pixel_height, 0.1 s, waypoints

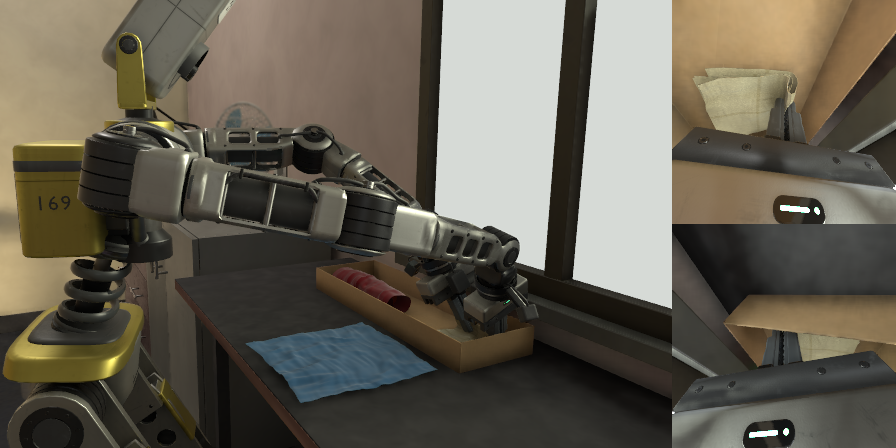R 297 386 956, 19 89 41, -80 38 -47, 3. L 262 385 1019, 45 89 -7, 83 -39 41, 3. Base. Camera 414, 0 18 98, 100 -1 0

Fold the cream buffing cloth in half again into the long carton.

R495337028500500500506 L468323030500500500506 B500500500
